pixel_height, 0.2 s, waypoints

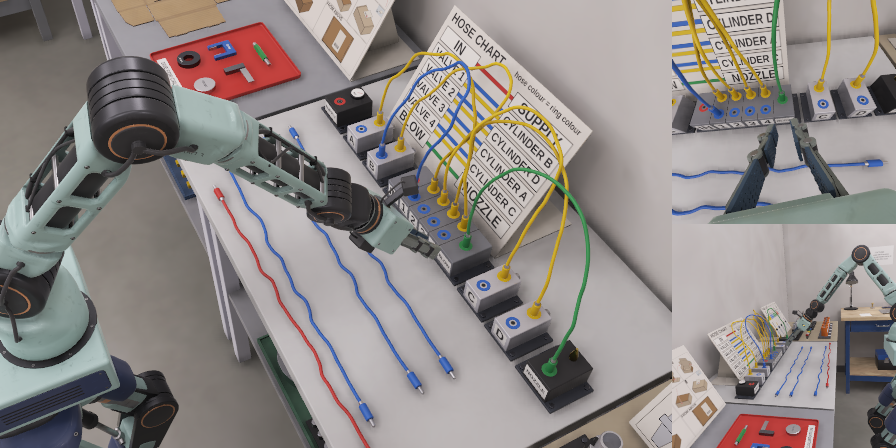R 155 1011 819, 58 76 29, 56 -11 -82, 24. Base. Camera 1121, 0 76 65, 100 0 0

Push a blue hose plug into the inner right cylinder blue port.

R415247115484490505500 B500500500
